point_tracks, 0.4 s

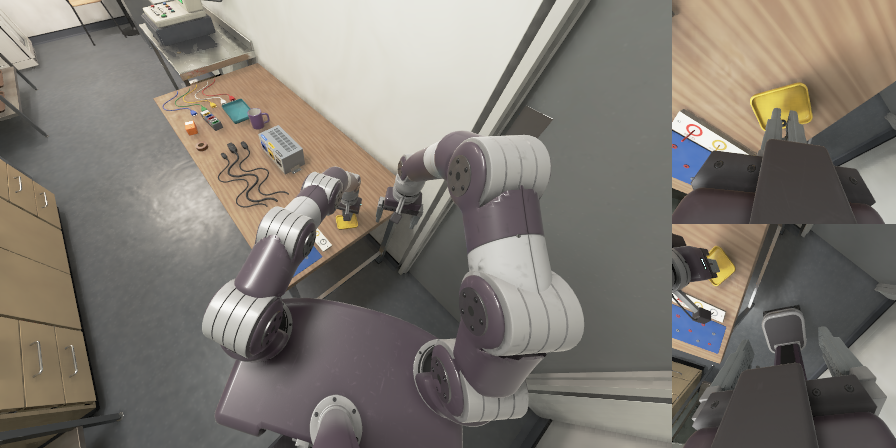R 184 -12 759, 0 53 84, 97 20 -12, 94. L 50 -31 1035, 1 51 86, 95 25 -16, 11. Camera 906, 0 -53 -85
0: (403.3, 194.8, 0.658)
1: (376.0, 215.7, 0.766)
2: (412.8, 222.9, 0.752)
10: (347.7, 198.9, 0.932)
11: (350.2, 216.5, 1.033)
12: (343.2, 214.7, 1.038)

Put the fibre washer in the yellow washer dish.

0: (403.4, 194.8, 0.658)
1: (376.0, 215.7, 0.767)
2: (412.8, 222.8, 0.752)
10: (347.5, 201.9, 0.949)
11: (349.3, 218.8, 1.051)
12: (343.7, 217.3, 1.055)
